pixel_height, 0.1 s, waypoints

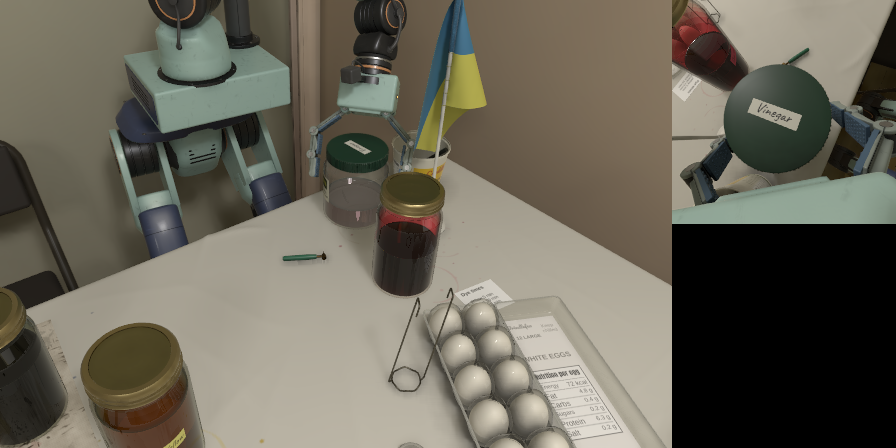R 44 504 774, -12 84 -52, -97 0 23, 138. Camera 569, 1 61 79, 100 -2 0

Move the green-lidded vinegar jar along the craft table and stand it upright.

R355185059499499500500
